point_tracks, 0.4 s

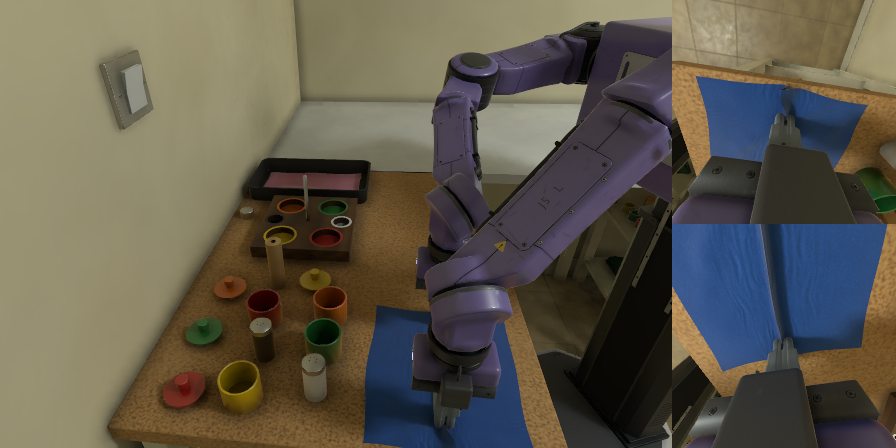R 174 151 710, 2 84 55, -99 -7 14, 2. L 142 249 562, 3 84 55, -99 -6 14, 2. Base. Camera 532, -3 -84 -55
0: (448.9, 256.7, 0.644)
1: (446.9, 314.9, 0.708)
2: (433.3, 313.7, 0.711)
10: (454.9, 350.9, 0.497)
11: (434.8, 411.7, 0.564)
12: (451.8, 413.7, 0.561)
base: (0.000, 0.000, 0.000)

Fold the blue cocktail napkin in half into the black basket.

0: (449.5, 249.2, 0.636)
1: (447.5, 308.8, 0.700)
2: (433.8, 307.5, 0.703)
10: (456.0, 342.1, 0.490)
11: (435.5, 404.6, 0.557)
12: (452.7, 406.8, 0.553)
